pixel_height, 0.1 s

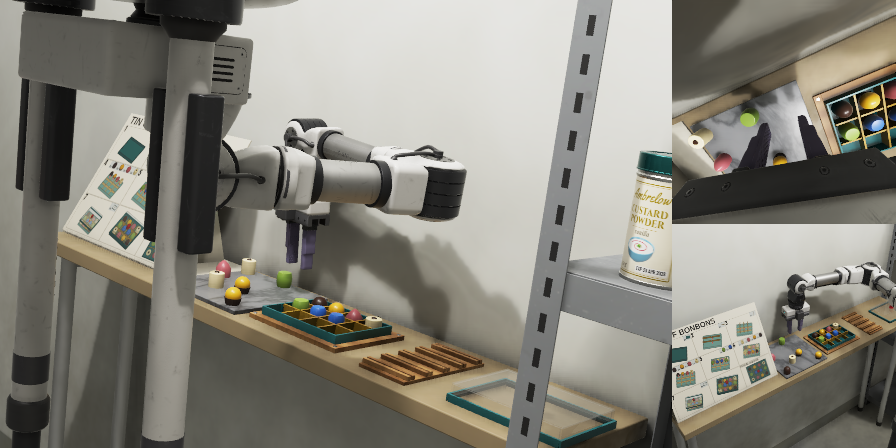R -23 365 1682, 5 100 3, 57 -1 -82, 39. Camera 440, 2 17 99, 99 -12 0

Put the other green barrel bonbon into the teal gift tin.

R290254072502485498500
